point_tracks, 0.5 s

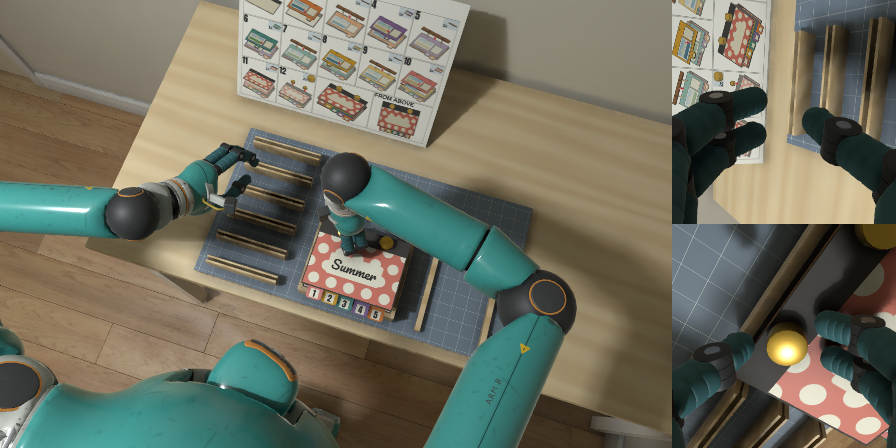R 16 7 981, 1 30 95, 34 90 -28, 37, tips 0 -26 145, 12 26 146, -12 29 146. L -157 -92 935, 53 -34 78, -19 85 49, 20, tips 0 19 146, 12 -18 147, -12 -18 147. Base. Camera 1839, 0 -30 -95
0: (344.6, 204.6, 0.866)
1: (338.6, 212.7, 0.989)
2: (349.5, 240.9, 0.972)
3: (0.000, -0.026, 0.145)
4: (0.012, 0.026, 0.146)
5: (-0.012, 0.029, 0.146)
10: (193.0, 189.6, 0.842)
11: (242.7, 179.9, 0.945)
12: (245.3, 159.0, 0.925)
13: (0.000, 0.019, 0.146)
14: (0.012, -0.018, 0.147)
15: (-0.012, -0.018, 0.147)
base: (0.000, 0.000, 0.000)

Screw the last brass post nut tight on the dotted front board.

0: (344.2, 205.5, 0.866)
1: (328.0, 226.3, 0.981)
2: (358.7, 228.6, 0.979)
5: (-0.012, 0.026, 0.146)
10: (193.0, 189.7, 0.842)
11: (242.8, 179.9, 0.946)
12: (245.3, 159.0, 0.926)
13: (0.000, 0.020, 0.146)
